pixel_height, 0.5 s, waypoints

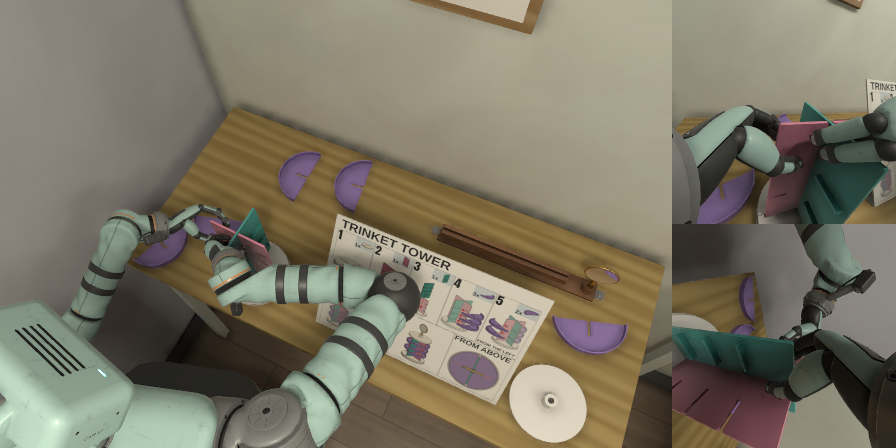R -286 1009 470, 26 76 60, -90 -4 44, 27, tips 12 20 104, 19 59 105, 5 59 105. L -324 1027 512, 77 57 -29, -41 8 -91, 25, tips 13 -20 105, 20 -58 105, 5 -58 105. Base. Camera 1222, -6 89 45, 100 6 0

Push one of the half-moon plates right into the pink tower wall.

R225248240500500500501t500500500i501499500m500500500 L201220221500500501501t500500499i500500500m500500500 B500501500
